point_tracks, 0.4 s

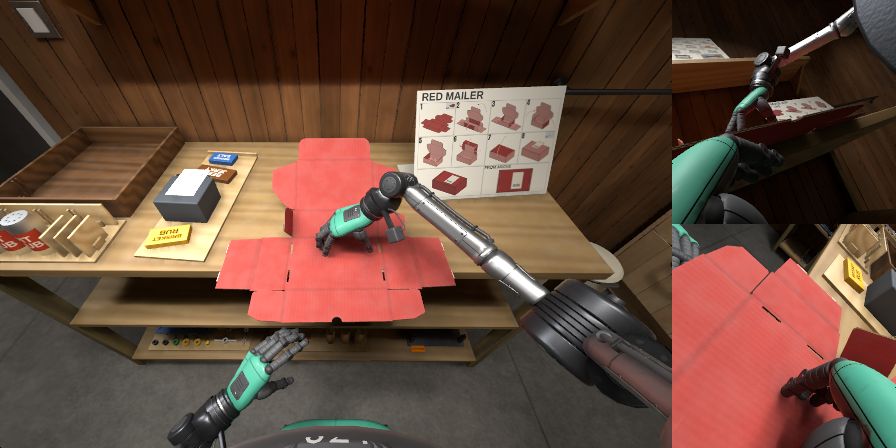R 24 63 656, 4 64 77, -100 3 2, 96, tips 15 -12 123, 22 99 126, 3 107 125, -12 107 122, -28 104 102. L -90 305 588, 71 -2 70, -28 91 30, 96, tips 15 12 123, 22 -106 124, 4 -106 125, -12 -107 122, -28 -104 102. Base. Head 0 45. Camera 1402, 0 -68 -73
0: (344.6, 216.8, 0.564)
1: (368.5, 248.0, 0.655)
2: (321.5, 249.3, 0.658)
3: (0.015, -0.012, 0.123)
4: (0.022, 0.099, 0.126)
5: (0.003, 0.107, 0.125)
6: (-0.012, 0.107, 0.122)
7: (-0.028, 0.104, 0.102)
10: (242.0, 384.8, 0.504)
11: (288.1, 380.1, 0.605)
12: (300.3, 340.5, 0.570)
13: (0.015, 0.012, 0.123)
14: (0.022, -0.106, 0.124)
15: (0.004, -0.106, 0.125)
16: (-0.012, -0.107, 0.122)
17: (-0.028, -0.104, 0.102)
base: (0.000, 0.000, 0.000)
head: (-0.001, 0.785)

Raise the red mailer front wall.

0: (344.0, 219.2, 0.568)
1: (369.3, 249.5, 0.658)
2: (322.5, 251.7, 0.663)
4: (0.023, 0.093, 0.127)
5: (0.004, 0.107, 0.126)
6: (-0.013, 0.107, 0.121)
7: (-0.028, 0.105, 0.102)
10: (247.9, 363.9, 0.488)
11: (287.8, 368.0, 0.592)
12: (307.5, 326.2, 0.566)
15: (0.004, -0.107, 0.125)
17: (-0.029, -0.104, 0.102)
head: (-0.003, 0.785)
